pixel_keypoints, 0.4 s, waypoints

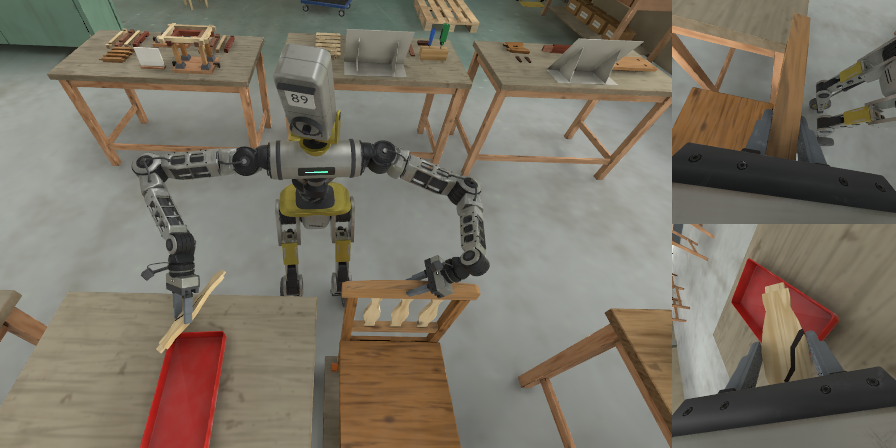R -437 263 923, 0 100 5, -73 -3 68, 57. L 229 196 1000, -74 43 52, 0 -77 64, 30. Base. Camera 1870, 4 -64 -77

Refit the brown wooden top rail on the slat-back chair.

R346574500352639504343631496 L607573502570575515575614490 B500500500
